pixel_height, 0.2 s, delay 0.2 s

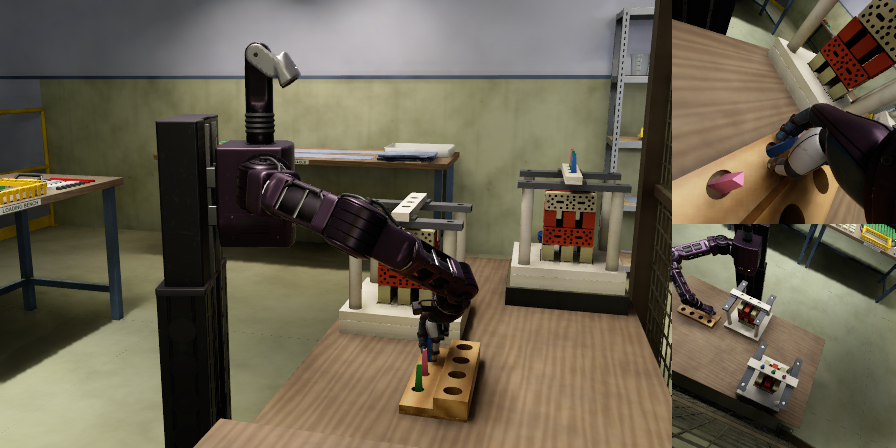R 193 550 1313, 0 100 0, -22 0 97, 26, tips 13 20 105, 20 59 106, 5 59 106, -8 34 56, -18 33 50. Base. Camera 586, 0 21 98, 100 0 0

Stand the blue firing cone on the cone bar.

R429352035500500500487t500507500i500494500m500494500r500500500l500500500 B500500500
